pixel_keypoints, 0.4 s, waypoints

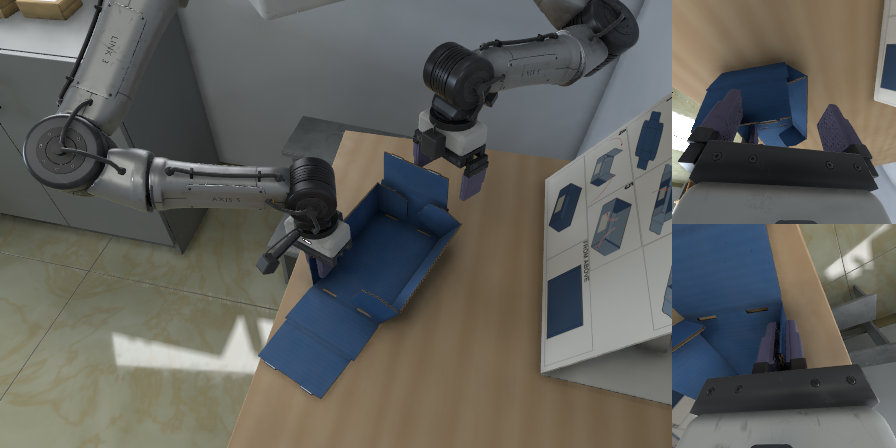R -23 67 859, 8 67 74, -81 -40 44, 8. L 180 -82 820, 6 71 70, 58 54 -60, 94. Camera 733, -4 -65 -76

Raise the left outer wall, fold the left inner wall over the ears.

R478487504490561506481554502 L631344498647452529585408493
